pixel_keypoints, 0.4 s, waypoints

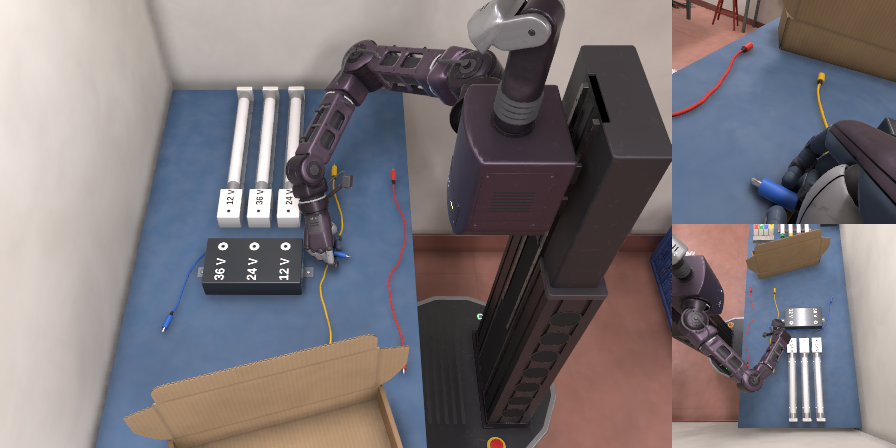R 6 68 1441, 39 58 72, -12 80 -58, 9, tips 15 24 90, 15 54 92, 5 36 62, -8 34 56, -18 33 50. Base. Camera 1211, -1 -58 -81

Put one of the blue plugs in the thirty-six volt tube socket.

R479498501502540499501551502t500504500i501492499m500500500r500500500l500500500
